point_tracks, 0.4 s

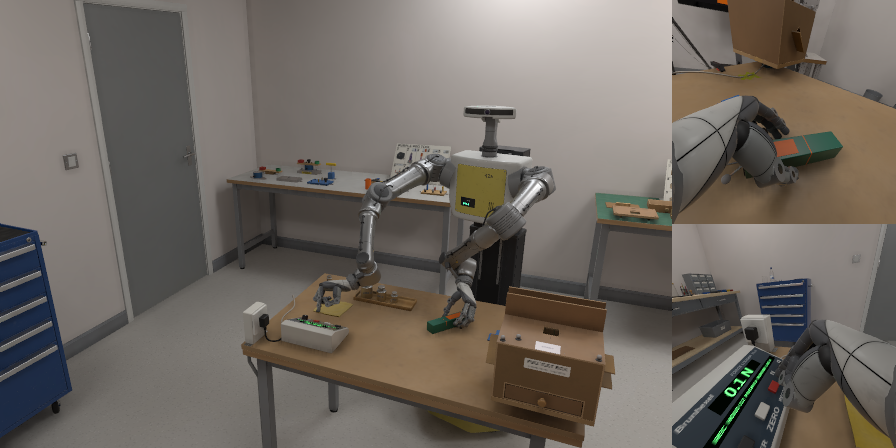R -62 314 1834, -44 85 -29, -88 -35 33, 0, tips 23 48 86, 19 51 134, 6 47 80, -11 44 71. L 431 354 1859, -58 81 -6, -47 -27 84, 55, tips 13 -15 134, 25 -86 136, 7 -86 135, -11 -86 131. Base. Camera 962, -1 -95 -32
0: (332.7, 279.4, 1.869)
1: (320.7, 309.2, 1.831)
2: (316.0, 307.0, 1.838)
3: (0.023, 0.048, 0.086)
4: (0.019, 0.051, 0.134)
5: (0.006, 0.047, 0.080)
6: (-0.011, 0.044, 0.071)
10: (468.5, 291.4, 1.866)
11: (443.9, 313.4, 1.890)
12: (457.0, 322.1, 1.828)
13: (0.013, -0.015, 0.134)
14: (0.025, -0.086, 0.136)
15: (0.007, -0.086, 0.135)
16: (-0.011, -0.086, 0.131)
base: (0.000, 0.000, 0.000)

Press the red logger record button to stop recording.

0: (332.5, 281.1, 1.869)
1: (320.4, 310.9, 1.831)
2: (315.7, 308.7, 1.838)
3: (0.023, 0.048, 0.087)
4: (0.019, 0.052, 0.135)
6: (-0.011, 0.044, 0.072)
10: (468.6, 290.7, 1.865)
11: (443.7, 312.6, 1.891)
12: (457.4, 321.6, 1.825)
13: (0.013, -0.014, 0.134)
14: (0.025, -0.088, 0.136)
15: (0.007, -0.088, 0.135)
16: (-0.012, -0.088, 0.131)
